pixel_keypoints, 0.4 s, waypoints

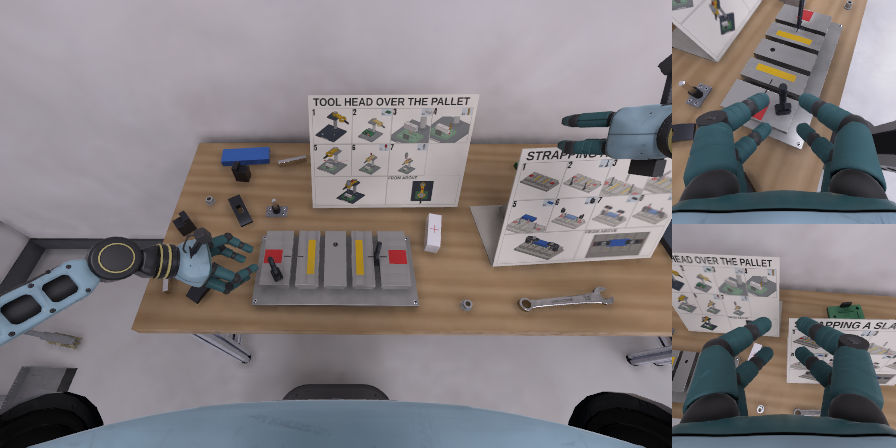R 389 -145 471, -7 -29 95, 100 -7 5, 24, tips 19 -20 131, 19 20 131, -19 20 131, -19 -20 131. L -187 81 612, 72 11 69, 36 78 -50, 28, tips 18 22 131, 19 -22 131, -19 -22 131, -19 22 131. Base. Head 0 57. Camera 1505, 0 -54 -84

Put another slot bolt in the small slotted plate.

R827362501731363501755361500i500500500m500500500r500499500 L387550603440571586437545579t500500500i500500500m500500500r500500500 B500500500
